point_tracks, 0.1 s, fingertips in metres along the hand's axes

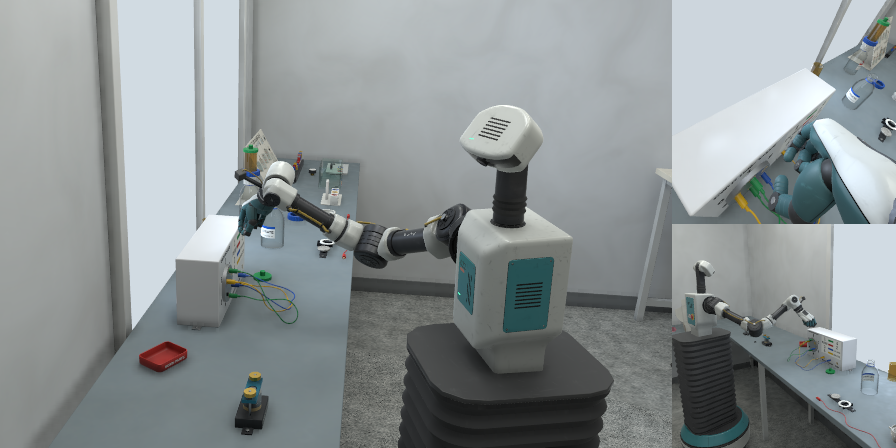R -266 33 1920, -34 94 9, -36 -21 91, 9, tips 17 30 106, 18 64 108, 7 44 74, -10 40 66, -21 39 59. Base. Camera 896, 5 -95 -32
0: (254.8, 194.8, 1.909)
1: (242.1, 235.9, 1.907)
2: (239.7, 233.5, 1.933)
3 thumb: (0.017, 0.030, 0.106)
4 index: (0.018, 0.064, 0.108)
5 middle: (0.007, 0.044, 0.074)
6 ring: (-0.010, 0.040, 0.066)
7 little: (-0.021, 0.039, 0.059)
base: (0.000, 0.000, 0.000)

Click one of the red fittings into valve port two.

0: (254.9, 194.7, 1.910)
1: (242.2, 235.8, 1.907)
2: (239.8, 233.5, 1.933)
6 ring: (-0.010, 0.040, 0.065)
base: (-0.007, -0.020, -0.010)
